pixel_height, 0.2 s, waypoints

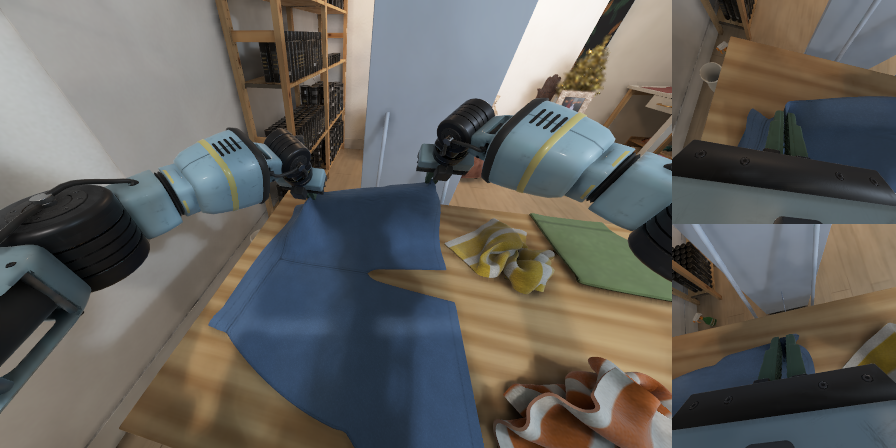R 260 299 544, 12 82 56, 98 0 -21, 8. L -71 349 542, 12 82 56, 97 1 -23, 4. Base. Head 0 40. Camera 719, 0 65 76, 100 0 0

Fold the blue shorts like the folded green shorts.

R435171452500500500497 L308190388500500500496 B500500500
